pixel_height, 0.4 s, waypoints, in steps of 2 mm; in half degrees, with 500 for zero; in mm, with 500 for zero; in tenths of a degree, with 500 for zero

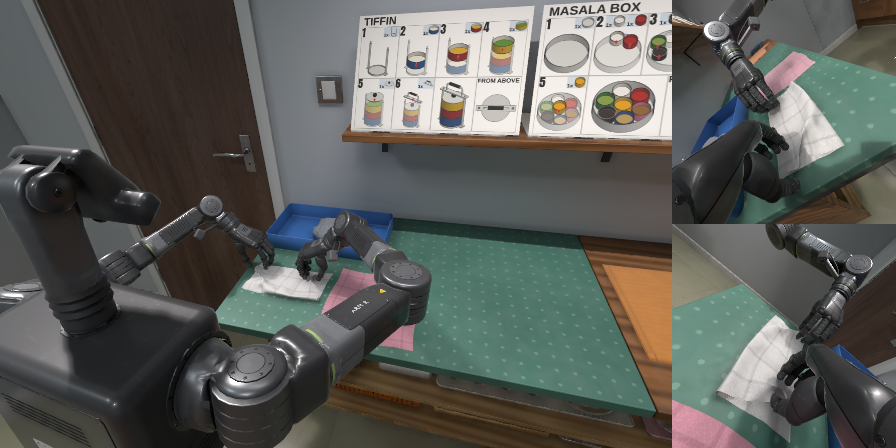R -119 703 791, -10 99 3, -95 -10 29, 24, tips 15 27 124, 21 67 126, 4 66 125, -14 67 122, -29 70 110. L -298 703 860, 10 99 -3, -96 10 28, 47, tips 15 -19 126, 21 -79 127, 4 -82 126, -15 -80 123, -30 -81 111. Base. Camera 1509, -4 55 83, 100 7 0

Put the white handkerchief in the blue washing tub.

R308268417499512499512t500494500i500505499m500507500r501506500l501504499 L258255417500501501519t500513498i500491498m500495499r502492498l502493498 B500500500
